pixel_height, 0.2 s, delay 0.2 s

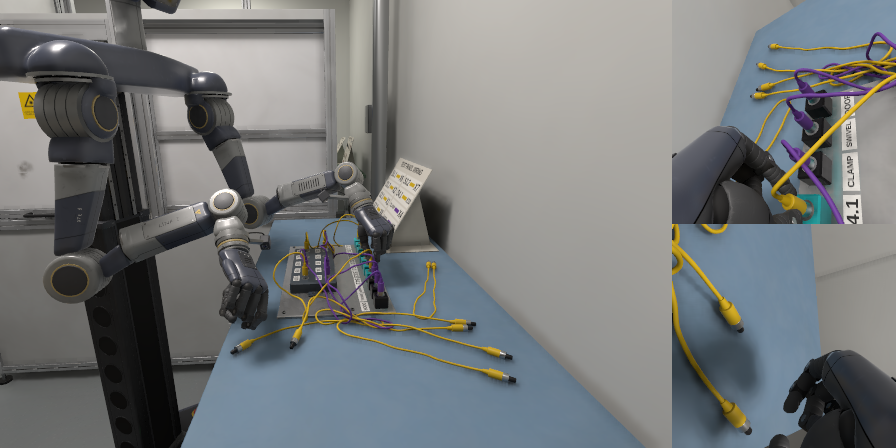R -187 354 595, -30 87 -40, 79 0 -61, 10, tips 17 29 107, 18 65 108, 6 43 74, -10 40 66, -21 39 60. L 89 342 891, 3 100 -3, -55 4 84, 0, tips 14 -36 124, 18 -58 125, 7 -45 63, -10 -43 56, -22 -41 51. Base. Camera 405, 0 26 96, 100 1 0

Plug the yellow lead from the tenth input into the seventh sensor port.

R234310085512501491499t500500500m500500499r500500500l500500499 L371261061501500501499t500499500i500501500m500500500r500500500l500500500 B500500500
